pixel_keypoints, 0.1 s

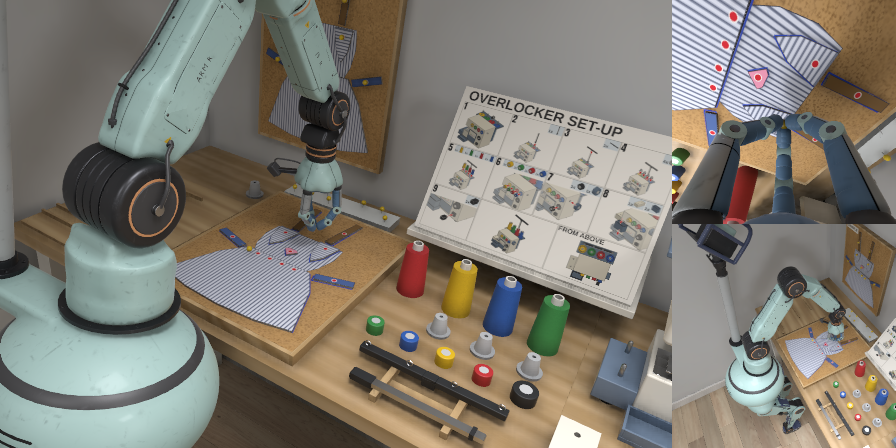R -44 -2 1241, -9 86 50, 52 -39 76, 4, tips 0 -10 145, 9 5 145, -8 5 145. Base. Camera 668, 9 -87 -49

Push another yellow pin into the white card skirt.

R467430470461513473465508469t500515491i481489487m519489487 B500500500
